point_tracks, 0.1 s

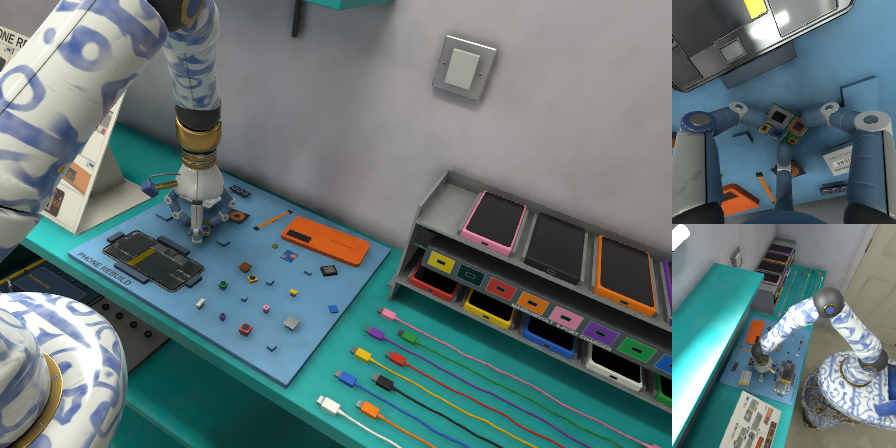R -268 10 882, -17 80 57, -15 -59 79, 44, tips 0 -29 133, 26 14 133, -26 15 133. Base. Camera 1375, 17 -80 -57
0: (198.4, 175.1, 0.814)
1: (197.3, 237.9, 0.857)
2: (200.4, 218.4, 0.907)
3: (0.000, -0.029, 0.133)
4: (0.026, 0.014, 0.133)
5: (-0.026, 0.015, 0.133)
base: (0.000, 0.000, 0.000)

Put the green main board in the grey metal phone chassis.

0: (198.4, 175.2, 0.814)
1: (197.7, 235.5, 0.863)
2: (200.0, 220.7, 0.902)
3: (0.000, -0.028, 0.133)
4: (0.021, 0.012, 0.130)
5: (-0.021, 0.012, 0.130)
